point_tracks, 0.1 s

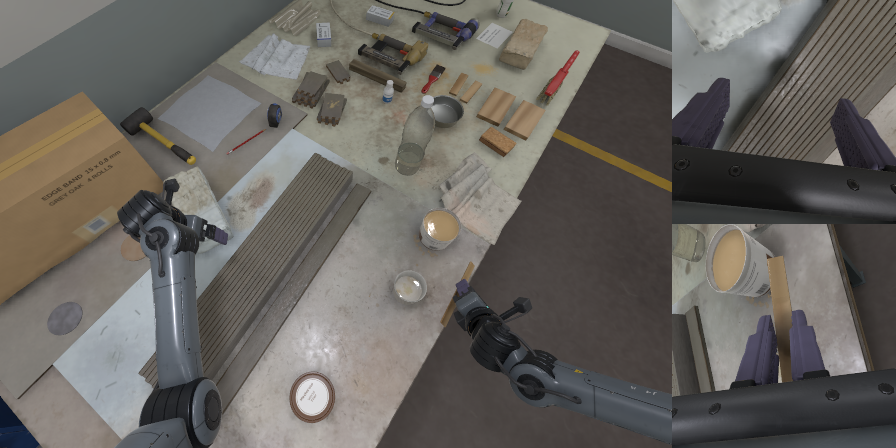R 318 160 811, 11 -33 94, 66 73 18, 17. L -326 34 812, 13 25 96, 99 2 -14, 94. Base. Head 0 64. Camera 951, 0 -44 -90
0: (479.1, 317.3, 0.698)
1: (460.0, 282.8, 0.807)
2: (468.8, 293.1, 0.814)
10: (173.2, 224.5, 0.697)
11: (224.3, 237.3, 0.803)
12: (181.2, 236.0, 0.820)
base: (0.000, 0.000, 0.000)
head: (0.000, 1.116)

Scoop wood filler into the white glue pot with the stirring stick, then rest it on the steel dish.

0: (501.6, 310.8, 0.700)
1: (484.2, 280.6, 0.811)
2: (490.2, 285.7, 0.813)
head: (0.002, 1.116)
